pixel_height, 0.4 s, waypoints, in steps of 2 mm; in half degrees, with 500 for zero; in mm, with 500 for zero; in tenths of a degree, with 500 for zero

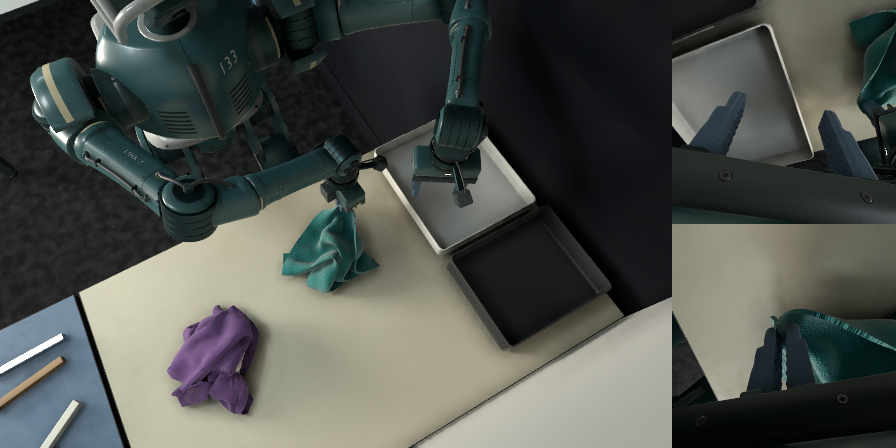R -10 1002 486, -1 100 0, 53 0 -85, 6. L 171 832 430, 0 100 0, -100 0 6, 68. Base. Camera 1807, -2 92 40, 100 2 0

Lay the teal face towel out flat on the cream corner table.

R335200404500494500501 L424198480499530500489 B499500500
